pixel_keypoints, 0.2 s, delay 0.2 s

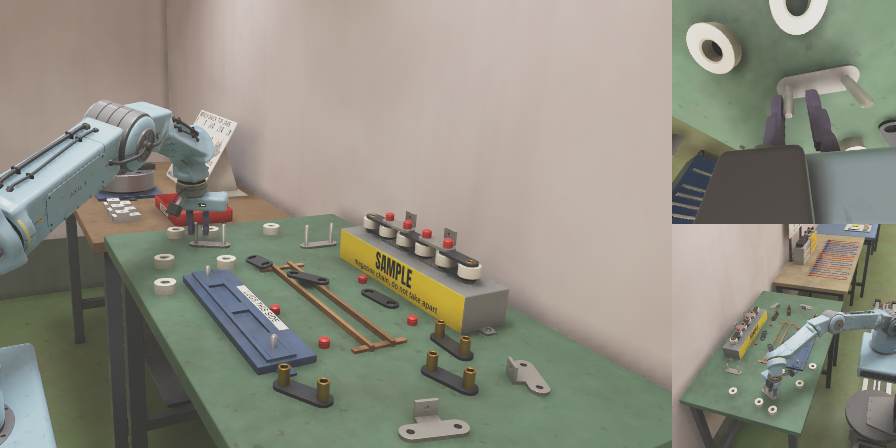R -326 11 1399, -6 91 41, 100 5 4, 22. Base. Camera 454, 5 -96 -28

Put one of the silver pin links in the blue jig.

R356432500354505500362506500 B500500500
